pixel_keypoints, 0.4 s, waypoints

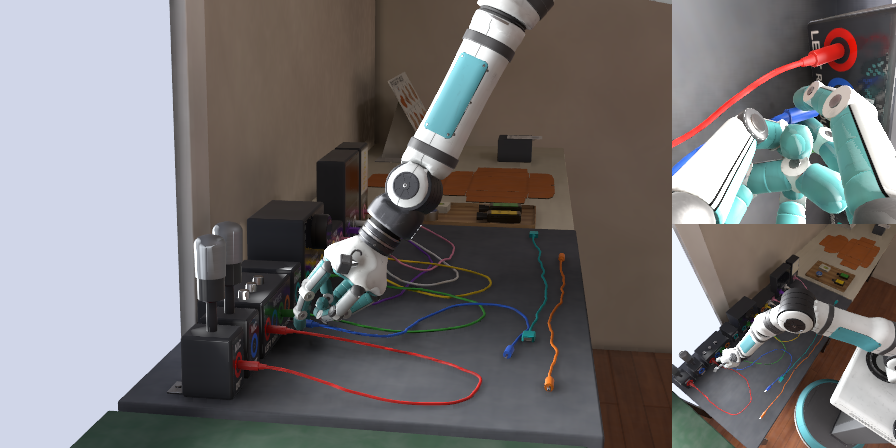R -31 151 1568, -58 80 15, -24 -34 91, 19, tips 0 15 123, 22 -4 149, 10 15 148, 16 -11 102, 22 8 79. Base. Camera 519, 0 -98 -21

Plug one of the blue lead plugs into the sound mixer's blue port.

R526552505484658499475640502t500513478i492513495m503488496r496494491l498499514 B500500500
